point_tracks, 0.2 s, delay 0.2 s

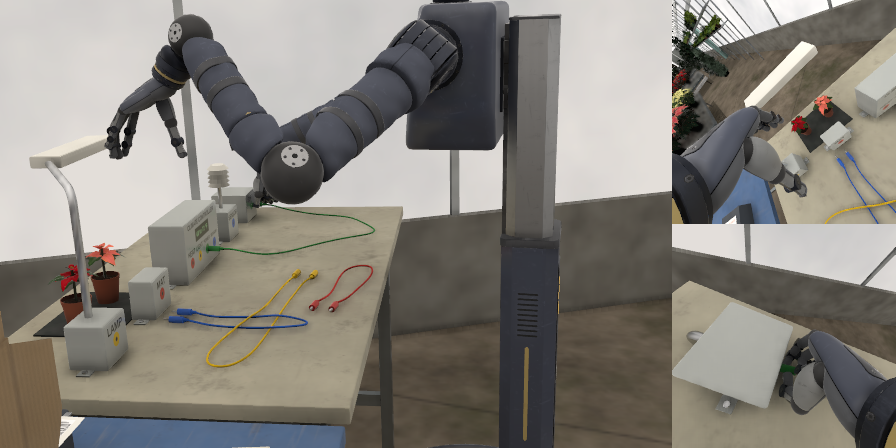R -228 -41 2232, -30 94 19, 20 -13 97, 0, tips 12 38 103, 19 57 107, 6 44 64, -10 41 57, -21 40 52. L -327 -130 1394, 4 96 27, 96 4 -29, 96, tips 15 12 123, 21 -106 124, 4 -106 125, -13 -107 122, -28 -104 102. Base. Camera 571, -4 -96 -27
0: (266.6, 168.5, 2.209)
1: (253.6, 209.0, 2.222)
2: (255.7, 208.2, 2.241)
3: (0.012, 0.038, 0.103)
4: (0.019, 0.057, 0.107)
5: (0.006, 0.044, 0.064)
6: (-0.010, 0.041, 0.057)
7: (-0.021, 0.040, 0.052)
10: (143.2, 81.6, 1.362)
11: (180.0, 150.4, 1.378)
12: (121.8, 149.7, 1.411)
13: (0.015, 0.012, 0.123)
14: (0.021, -0.106, 0.124)
15: (0.004, -0.106, 0.125)
16: (-0.013, -0.107, 0.122)
17: (-0.028, -0.104, 0.102)
base: (0.000, 0.000, 0.000)

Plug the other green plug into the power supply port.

0: (261.5, 168.0, 2.208)
1: (248.2, 208.4, 2.221)
2: (250.2, 207.6, 2.240)
3: (0.021, 0.059, 0.089)
4: (0.024, 0.033, 0.090)
5: (0.006, 0.044, 0.063)
6: (-0.010, 0.043, 0.056)
7: (-0.021, 0.042, 0.051)
10: (141.4, 82.6, 1.365)
11: (178.3, 151.1, 1.380)
12: (120.3, 150.5, 1.413)
